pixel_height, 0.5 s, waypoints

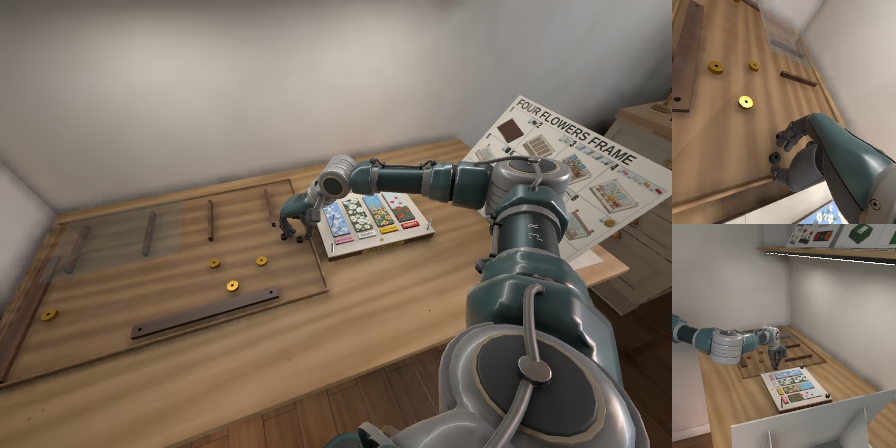R -98 525 467, 0 100 -1, -95 0 32, 29, tips 15 25 124, 24 68 125, 7 69 126, -10 40 66, -21 39 60. Base. Head -38 46. Camera 560, 0 72 69, 100 0 0

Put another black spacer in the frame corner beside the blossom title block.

R299236019500500500484t500508500i500492500m500490500r500500500l500500500 B500500500
